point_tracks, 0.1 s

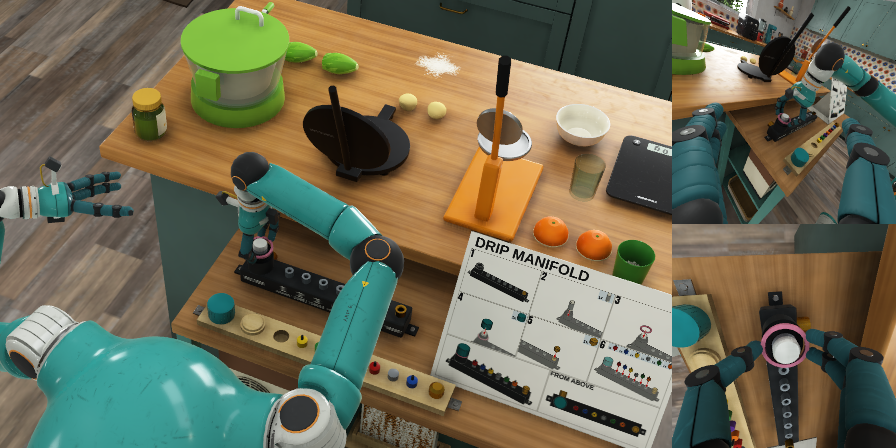R -155 44 2013, 1 60 80, 40 -74 54, 47, tips 0 -32 145, 12 31 146, -12 32 147. L -409 -53 1880, 94 -9 33, 34 41 -85, 126, tips 0 75 145, 12 -74 147, -12 -74 147. Base. Camera 2365, 3 -70 -71
0: (253.9, 208.6, 1.917)
1: (250.8, 257.2, 1.995)
2: (265.5, 232.5, 2.031)
3: (0.000, -0.032, 0.145)
4: (0.012, 0.031, 0.146)
5: (-0.012, 0.032, 0.147)
10: (52.0, 199.7, 1.841)
11: (123.9, 210.1, 1.818)
12: (112.2, 180.3, 1.943)
13: (0.000, 0.075, 0.145)
14: (0.012, -0.074, 0.147)
15: (-0.012, -0.074, 0.147)
base: (0.000, 0.000, 0.000)

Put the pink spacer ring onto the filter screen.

0: (254.9, 207.6, 1.920)
1: (252.5, 254.5, 2.000)
2: (264.0, 235.8, 2.029)
3: (0.000, -0.019, 0.142)
4: (0.012, 0.021, 0.144)
5: (-0.012, 0.021, 0.144)
